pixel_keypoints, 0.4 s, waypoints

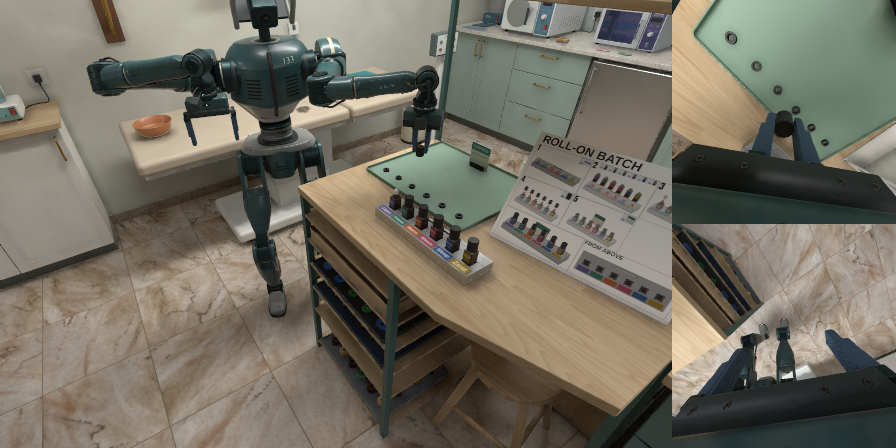R -352 -251 1120, 4 80 60, -97 16 -16, 110. L 261 -235 1187, 4 80 60, 93 19 -33, 24. Base. Camera 685, -4 -80 -60

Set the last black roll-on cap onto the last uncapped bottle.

R370310500 L572345443573404452567404440 B500500500
